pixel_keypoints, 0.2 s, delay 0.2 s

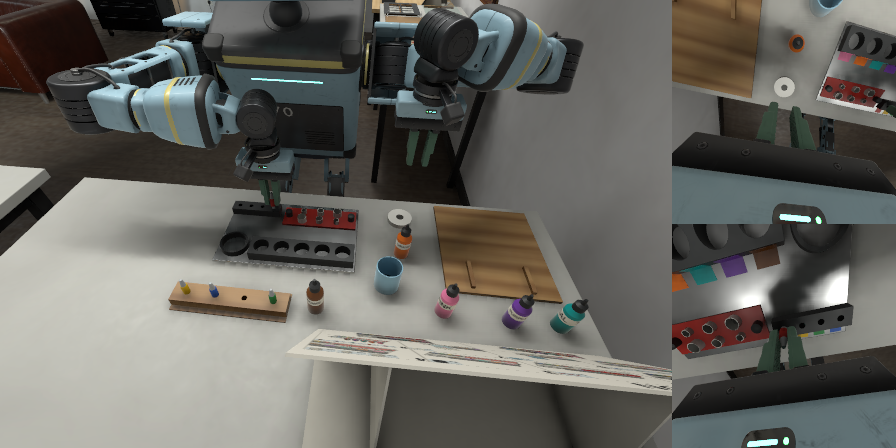R -147 -58 743, -1 70 72, -100 -6 5, 11. L 159 -128 626, -1 71 71, -99 -8 6, 18. Base. Camera 543, 2 -70 -71

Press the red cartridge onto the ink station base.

R429405518441470516432469515 L594310500 B500500500
